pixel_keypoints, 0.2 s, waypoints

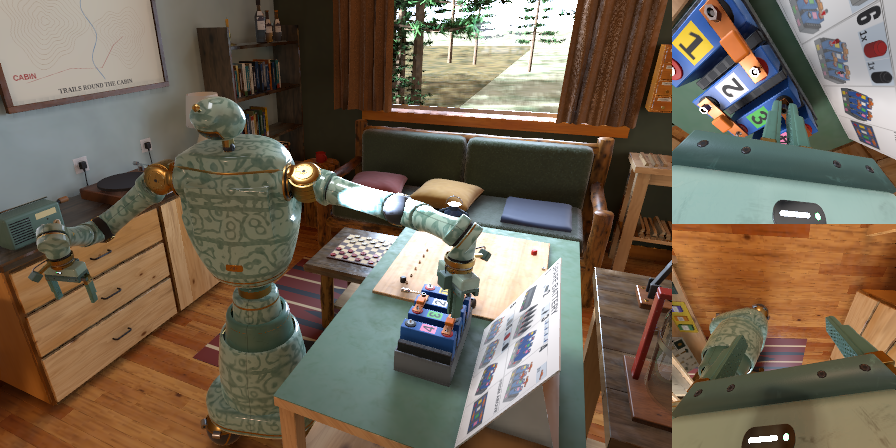R -798 222 1377, 3 87 49, -98 -6 16, 110. L 290 214 1102, 1 91 41, 30 38 -87, 9. Base. Camera 802, -2 -91 -41

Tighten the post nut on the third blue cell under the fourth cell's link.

R228558500260609500223604500 L620565499615631503615624496 B500500500
